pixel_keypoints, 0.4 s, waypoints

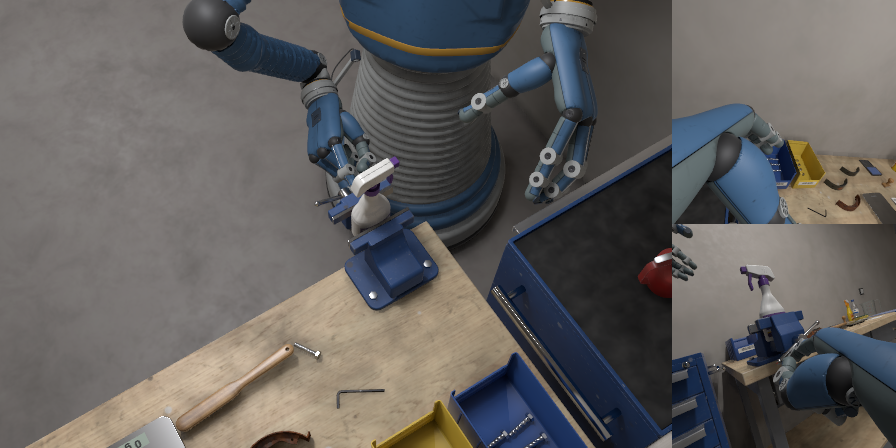R 86 -111 1866, 68 71 18, -39 55 -74, 0, tips 56 124 151, 42 179 191, 9 65 103, -18 60 95. L 279 -122 1339, -63 67 39, -53 -74 41, 154, tips 27 18 196, 37 -167 198, 7 -167 200, -23 -169 194. Camera 2448, -3 -46 -89

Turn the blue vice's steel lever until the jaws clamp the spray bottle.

R494348462532404459528411459t501500500i507486506m500500500r500500500 L720310500t500499501i500500500m500500500r500501500
